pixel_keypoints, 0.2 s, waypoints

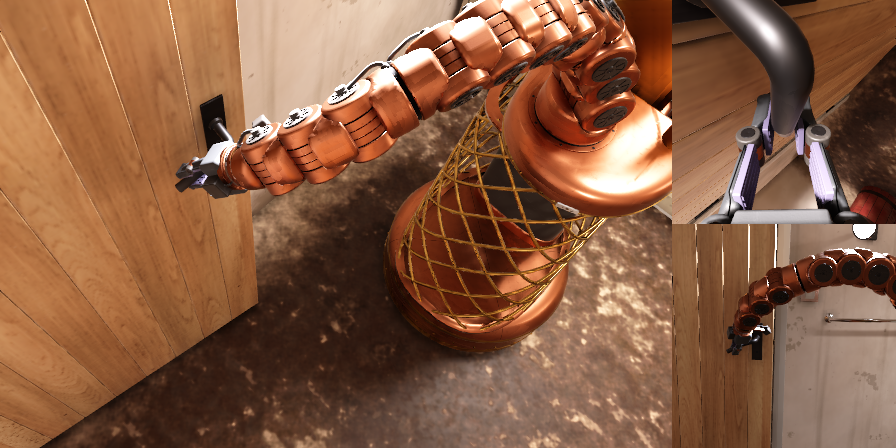R -239 -80 1060, -69 5 72, 60 60 53, 15. Camera 1915, 8 -44 -89

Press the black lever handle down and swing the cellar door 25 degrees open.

R410442485359446484367459477
